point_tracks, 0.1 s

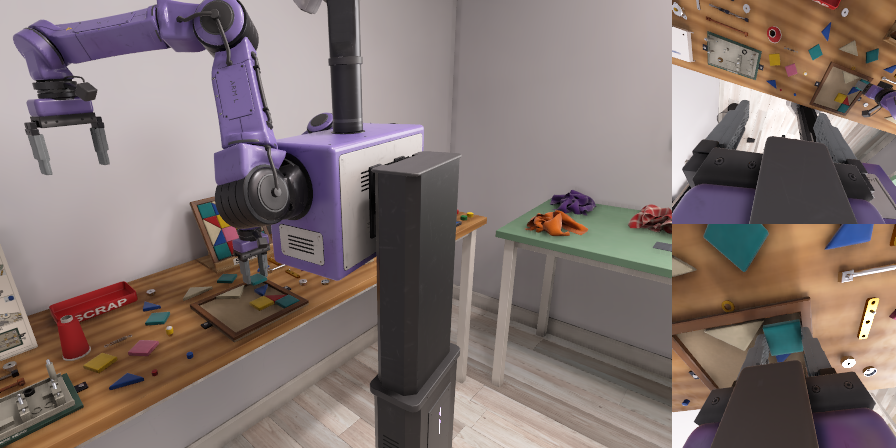R -240 154 1214, 5 94 33, 72 -26 65, 48. L -512 -120 802, 5 94 33, 61 -29 74, 94. Base. Camera 577, -5 -94 -33
0: (249.5, 237.0, 1.175)
1: (244.5, 278.7, 1.192)
2: (263.8, 270.8, 1.236)
10: (58.3, 98.5, 0.763)
11: (104.6, 157.3, 0.844)
12: (41.8, 167.6, 0.760)
base: (0.000, 0.000, 0.000)

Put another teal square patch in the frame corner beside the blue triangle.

0: (250.0, 241.2, 1.180)
1: (246.1, 282.1, 1.199)
2: (263.2, 275.0, 1.238)
10: (58.5, 98.5, 0.763)
11: (104.7, 157.2, 0.845)
12: (41.9, 167.6, 0.761)
